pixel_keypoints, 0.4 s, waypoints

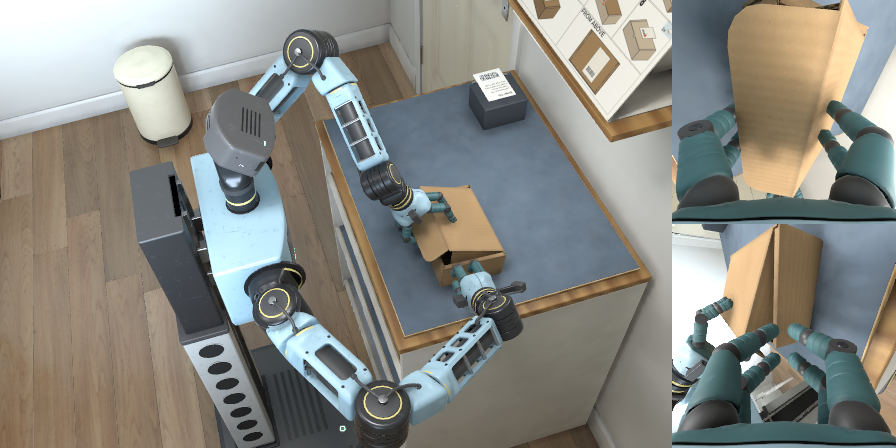R 273 115 1548, -14 -26 95, 22 93 29, 8, tips 18 -12 131, 19 12 131, -19 12 131, -19 -12 131. L 216 3 1643, 56 42 71, 76 -60 -25, 77, tips 18 50 130, 19 -43 131, -19 -47 131, -19 47 131. Base. Camera 1422, -10 -61 -78

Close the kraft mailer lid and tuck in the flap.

R643608500623566499625589500t500500500i500501500m500501500r500500500 L569465502608485504579516500t500487501i500509500m500513500r500487500 B500500500
